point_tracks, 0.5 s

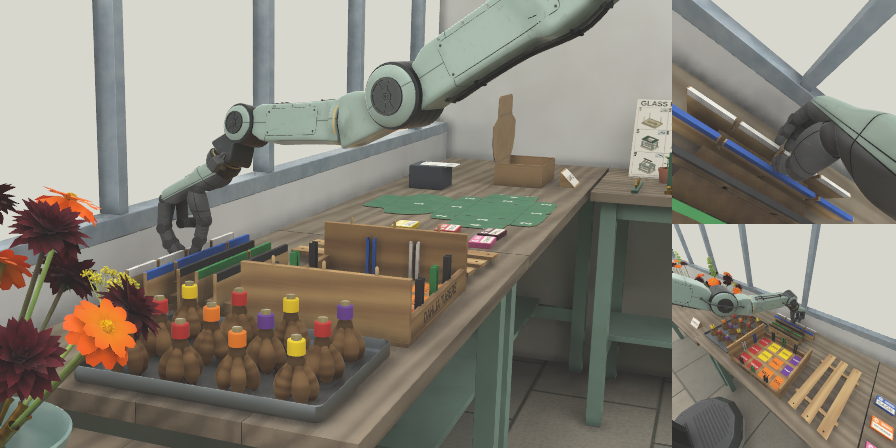R -277 44 1705, -1 98 20, -92 -9 39, 17, tips 20 38 148, 30 74 150, 8 75 149, -14 48 80. Base. Camera 467, 1 -98 -20
0: (183.6, 182.5, 1.682)
1: (193.5, 248.0, 1.698)
2: (176.1, 245.9, 1.712)
3: (0.020, 0.038, 0.148)
4: (0.030, 0.074, 0.150)
5: (0.008, 0.075, 0.149)
6: (-0.014, 0.048, 0.080)
base: (0.000, 0.000, 0.000)

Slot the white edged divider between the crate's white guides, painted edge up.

0: (183.6, 185.5, 1.682)
1: (193.5, 251.0, 1.698)
2: (176.0, 248.8, 1.713)
